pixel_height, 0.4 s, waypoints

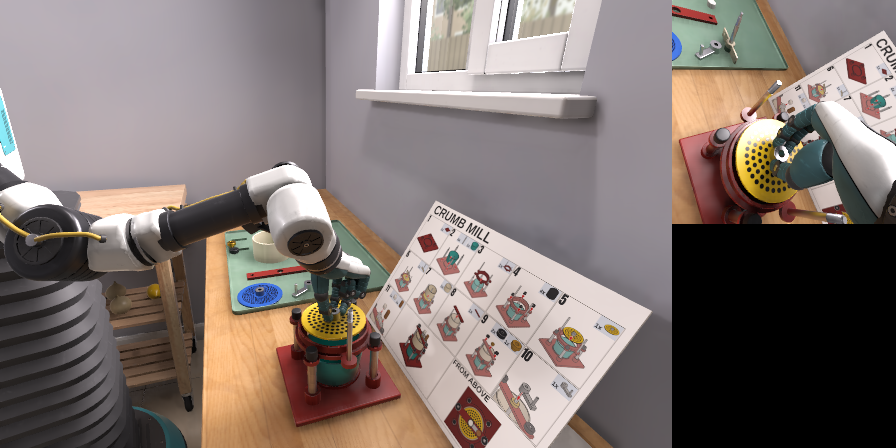R -2 353 511, 0 100 0, 53 0 85, 13, tips 15 33 124, 24 61 125, 6 61 125, -10 42 56, -22 42 51. Base. Camera 490, 0 36 93, 100 -1 0

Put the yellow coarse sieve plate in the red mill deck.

R332310136500499500488t502513496i498492497m500493497r500500500l501499501 B500500500
